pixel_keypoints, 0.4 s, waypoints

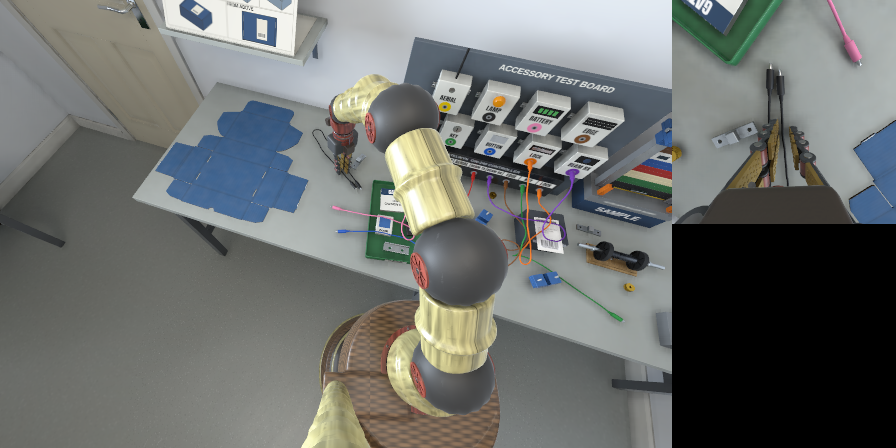R 21 -207 1070, 0 44 90, -82 51 -25, 16. Base. Camera 909, 0 -43 -90

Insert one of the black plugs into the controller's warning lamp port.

R505387510507416507503420511 B500501500
